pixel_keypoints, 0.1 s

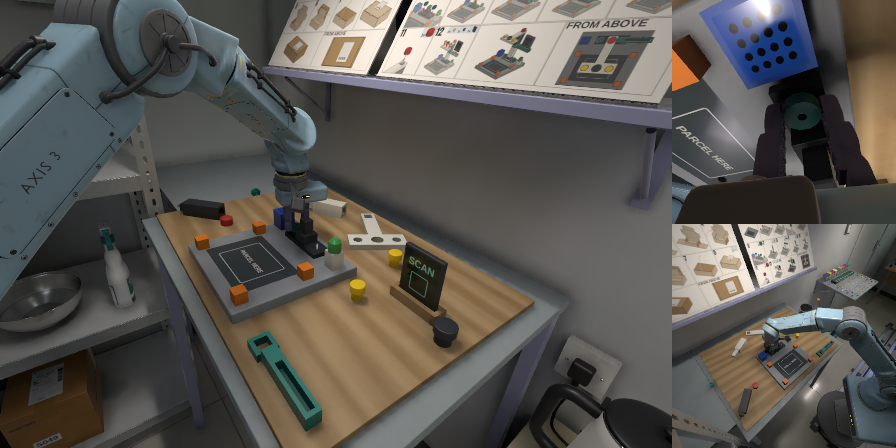R -98 1 724, -5 89 44, 89 -16 43, 26. Camera 392, 5 -89 -44

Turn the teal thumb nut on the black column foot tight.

R454418509445497521463498497
